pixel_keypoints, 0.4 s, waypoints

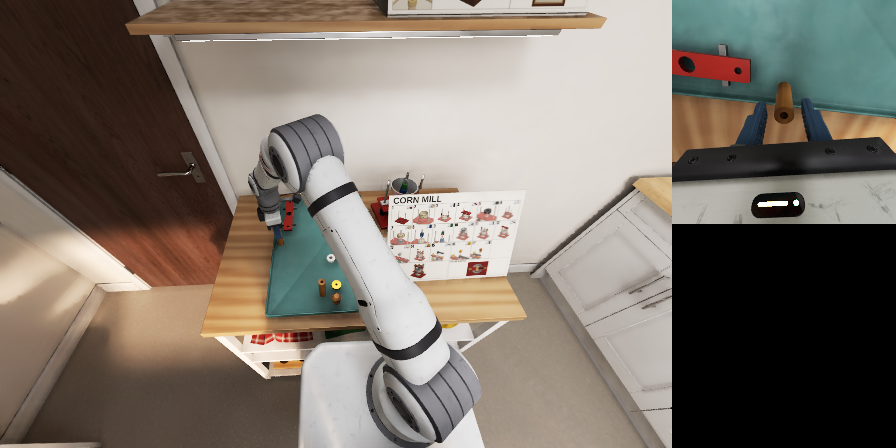R -208 23 890, 0 65 76, 27 74 -62, 40. Base. Head -2 50. Camera 1637, 0 -65 -76

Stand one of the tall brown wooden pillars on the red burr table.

R434473499441505486441511514 B500500500
